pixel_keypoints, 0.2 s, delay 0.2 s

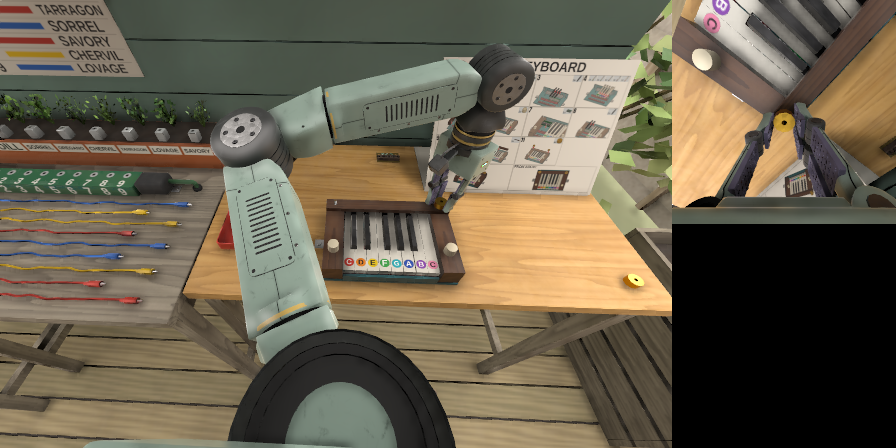R 228 -53 569, 0 62 78, -59 -63 50, 25. Base. Camera 496, 0 -62 -78

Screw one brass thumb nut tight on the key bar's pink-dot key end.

R626392500608466511601458489 B500500500
